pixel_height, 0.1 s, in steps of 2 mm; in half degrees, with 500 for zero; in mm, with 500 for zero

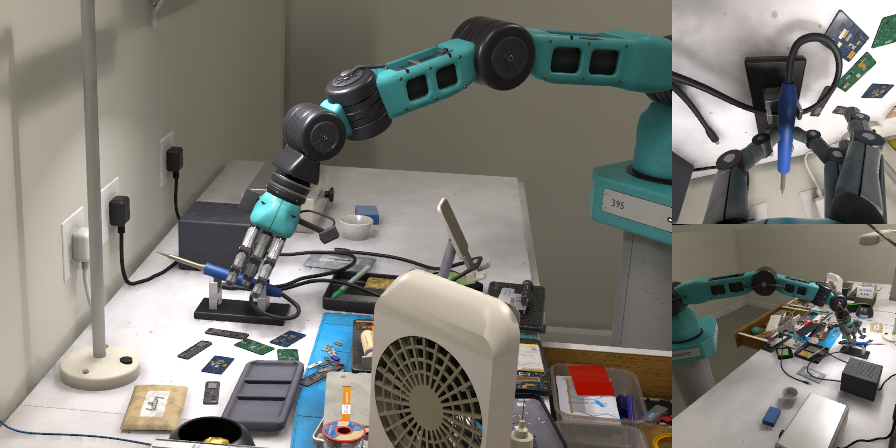R -106 551 1477, -38 91 -18, -1 -20 -98, 9, tips 0 -11 120, 19 66 122, 0 13 122, -19 66 121. Camera 1369, 1 30 95, 100 -3 0

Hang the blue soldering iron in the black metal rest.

R252280407500501497491t500519490i500500500m500471483r500500500
